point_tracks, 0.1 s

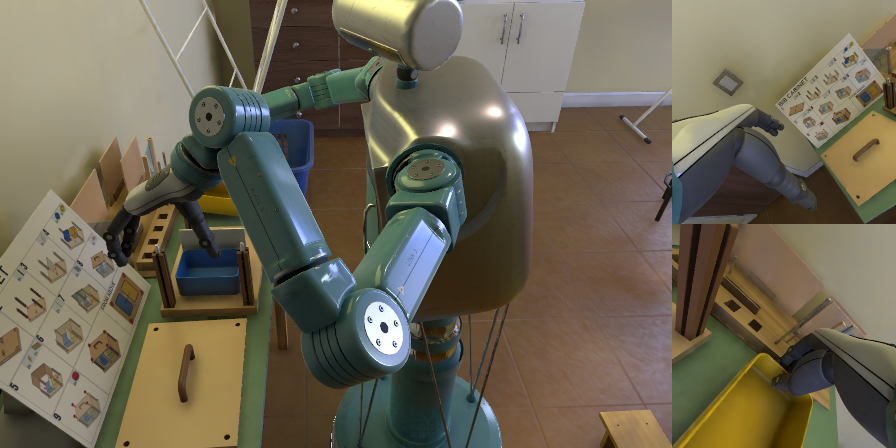R -377 -88 1529, 1 82 57, -100 1 0, 0, tips 15 41 124, 24 55 125, 6 54 125. L -221 36 752, 1 82 57, 100 -2 3, 96, tips 15 12 123, 21 -106 124, 4 -106 125. Base. Camera 1597, -1 -82 -57
0: (187.8, 150.4, 1.460)
1: (198.4, 190.2, 1.529)
2: (190.9, 190.3, 1.529)
3: (0.015, 0.041, 0.124)
4: (0.024, 0.055, 0.125)
5: (0.006, 0.054, 0.125)
10: (150.2, 171.0, 0.683)
11: (211.7, 249.1, 0.753)
12: (123.3, 251.3, 0.750)
13: (0.015, 0.012, 0.123)
14: (0.021, -0.106, 0.124)
15: (0.004, -0.106, 0.125)
base: (0.000, 0.000, 0.000)

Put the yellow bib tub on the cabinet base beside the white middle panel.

0: (186.4, 143.0, 1.448)
1: (197.2, 183.5, 1.517)
2: (189.7, 183.6, 1.517)
3: (0.017, 0.060, 0.117)
4: (0.022, 0.047, 0.122)
5: (0.006, 0.046, 0.121)
10: (150.3, 171.0, 0.683)
11: (211.7, 249.2, 0.753)
12: (123.3, 251.4, 0.750)
